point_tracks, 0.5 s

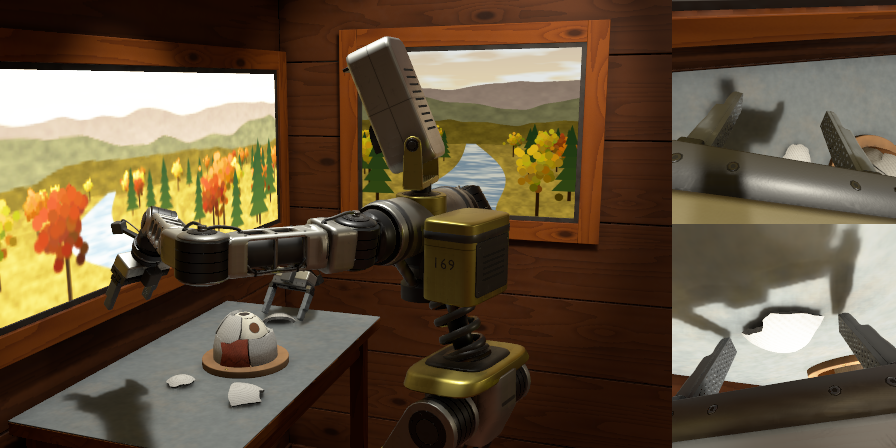R -144 241 2033, -31 89 -33, 84 9 -54, 108. L -435 155 1568, -43 74 51, 63 -15 76, 83. Base. Camera 631, -1 -98 -18
0: (296.5, 271.2, 2.073)
1: (263.6, 307.9, 2.067)
2: (301.4, 315.2, 1.999)
10: (145.3, 255.4, 1.508)
11: (148.0, 291.4, 1.608)
12: (106.6, 302.3, 1.529)
base: (0.000, 0.000, 0.000)

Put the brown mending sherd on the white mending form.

0: (296.5, 273.2, 2.074)
1: (269.4, 311.0, 2.058)
2: (295.3, 316.1, 2.010)
10: (145.3, 255.4, 1.508)
11: (148.0, 291.4, 1.608)
12: (106.6, 302.3, 1.530)
